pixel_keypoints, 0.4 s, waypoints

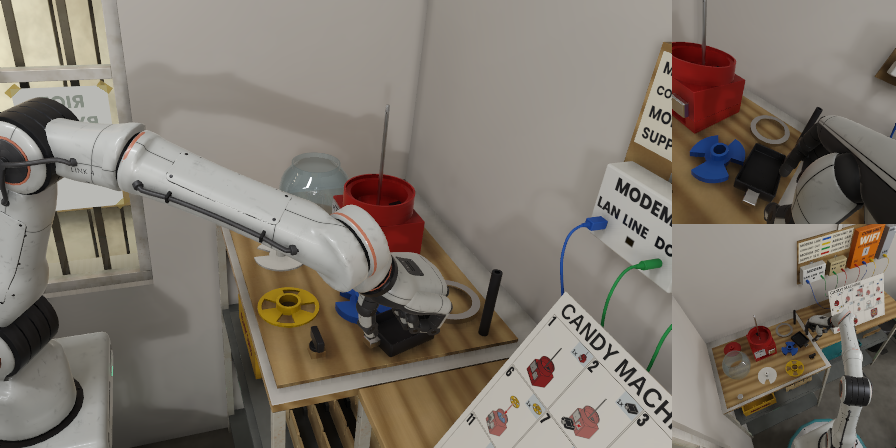R 86 158 947, -12 70 71, 87 -27 42, 25, tips 21 34 176, 22 99 178, 9 62 105, -14 57 94, -30 55 84. Base. Camera 701, 5 -86 -51

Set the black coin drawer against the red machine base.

R549593554527664552546650550t500499500i500499500m500500500r500500500l500500500 B500500500
